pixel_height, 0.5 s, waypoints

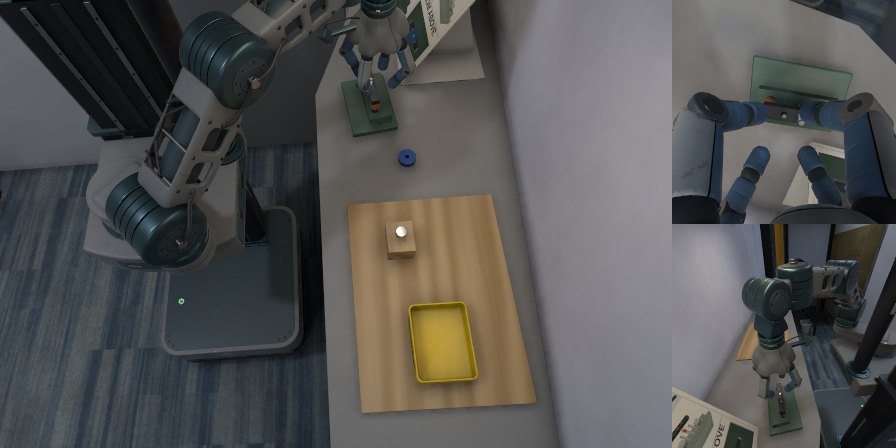R 38 689 633, 0 100 -1, 42 1 91, 49, tips 0 -34 157, 34 0 157, 0 34 157, -35 0 157. Base. Camera 810, -6 91 41, 100 6 0

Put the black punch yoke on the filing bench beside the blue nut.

R371069121501519499501t500500500i500500500m500500500r500500500 B500500500
